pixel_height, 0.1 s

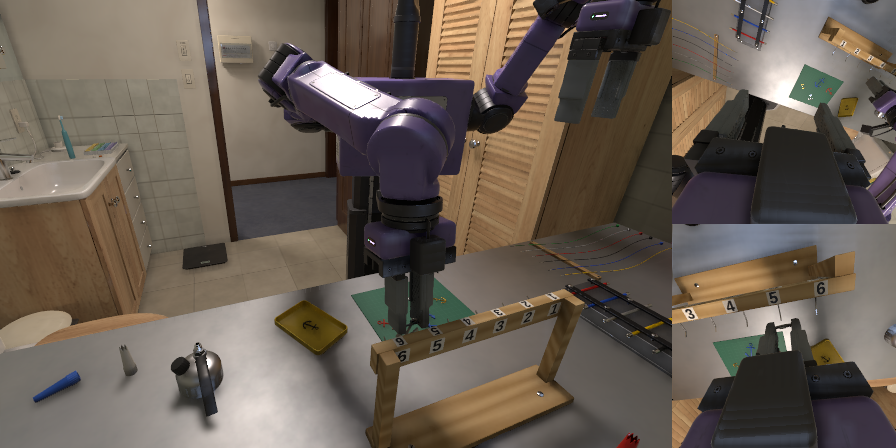R 92 281 326, 6 99 -15, -94 0 -35, 21. L 346 53 480, 0 100 0, -85 0 -53, 94. Camera 406, 0 43 90, 100 -1 0

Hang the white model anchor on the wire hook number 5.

R408317125500500500496 L588110353
